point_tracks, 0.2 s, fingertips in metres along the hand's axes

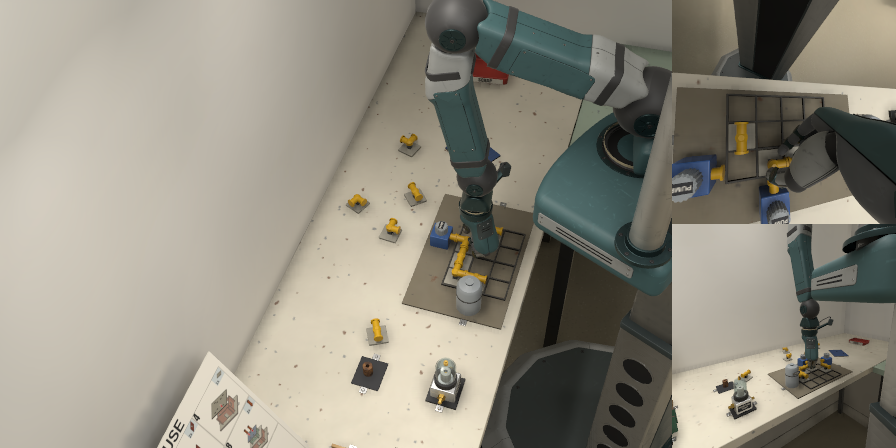R 285 30 1850, -18 10 98, 40 92 -2, 12, tips 15 28 124, 15 66 125, 6 44 72. Base. Camera 2315, -9 -63 -77
0: (490.9, 232.2, 1.732)
1: (467.6, 230.5, 1.850)
2: (473.6, 244.4, 1.849)
3 thumb: (0.015, 0.028, 0.124)
4 index: (0.015, 0.066, 0.125)
5 middle: (0.006, 0.044, 0.072)
base: (0.000, 0.000, 0.000)

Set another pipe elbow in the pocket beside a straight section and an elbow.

0: (482.4, 222.9, 1.714)
1: (459.7, 221.8, 1.831)
2: (465.6, 235.5, 1.831)
3 thumb: (0.015, 0.027, 0.124)
4 index: (0.015, 0.065, 0.125)
5 middle: (0.006, 0.043, 0.074)
